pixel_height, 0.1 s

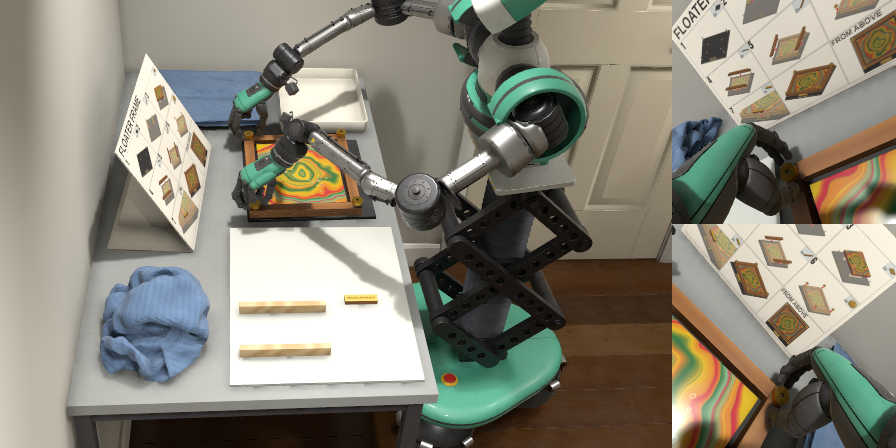R -138 1252 1897, 1 100 1, -95 1 -32, 32, tips 15 23 125, 24 70 125, 7 70 126, -10 40 65, -22 40 57. L -104 1251 1607, 0 100 1, 97 0 26, 31, tips 15 -24 124, 24 -70 126, 6 -70 125, -10 -40 64, -22 -40 57. Base. Camera 1300, 4 63 78, 100 -7 0

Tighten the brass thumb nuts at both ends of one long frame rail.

R248131049499463501501t500500500i500500500m500500500r500500501l501499501 L254201048499463499500t500500500i500501500m500500500r500500501l500501503
